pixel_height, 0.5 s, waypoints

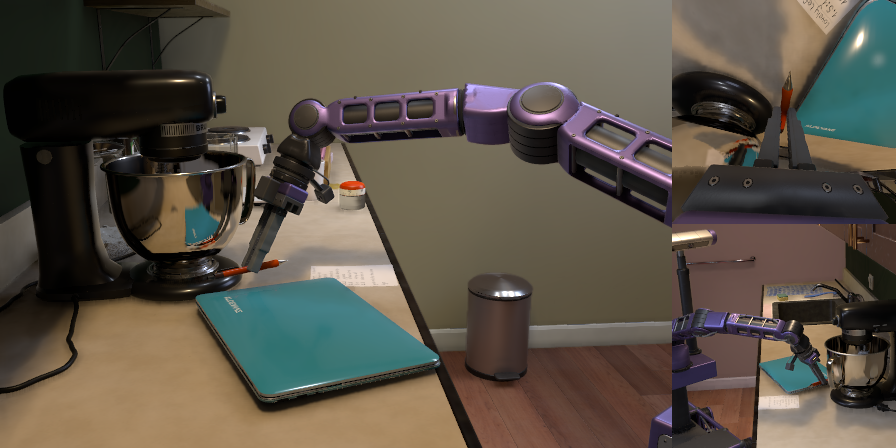R -138 338 1014, -41 87 -28, 57 1 -82, 9. Camera 388, 0 26 97, 100 1 0

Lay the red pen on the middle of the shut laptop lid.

R291283062499500502492
